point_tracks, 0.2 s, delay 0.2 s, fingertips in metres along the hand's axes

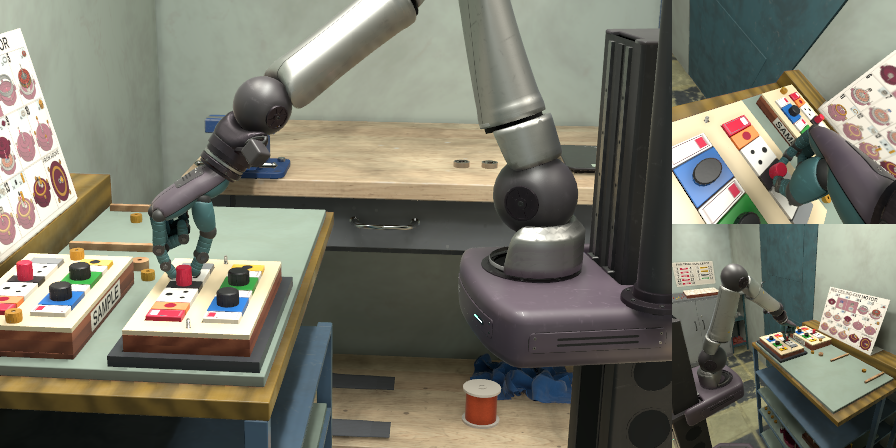R -200 58 1404, 0 96 29, -97 8 -24, 5, tips 14 33 124, 16 61 125, 6 45 63, -10 42 57, -22 41 52. Base. Camera 547, 0 -96 -29
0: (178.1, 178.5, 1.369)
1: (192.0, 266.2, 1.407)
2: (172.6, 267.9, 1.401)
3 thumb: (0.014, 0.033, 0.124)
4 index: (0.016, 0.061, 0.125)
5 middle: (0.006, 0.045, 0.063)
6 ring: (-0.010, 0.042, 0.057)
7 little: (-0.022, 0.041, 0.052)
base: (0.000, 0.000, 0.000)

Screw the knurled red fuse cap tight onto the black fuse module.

0: (179.4, 178.7, 1.369)
1: (189.4, 268.5, 1.400)
2: (176.0, 266.5, 1.407)
3 thumb: (0.019, 0.050, 0.118)
4 index: (0.018, 0.045, 0.119)
5 middle: (0.006, 0.045, 0.062)
6 ring: (-0.010, 0.044, 0.056)
7 little: (-0.021, 0.041, 0.051)
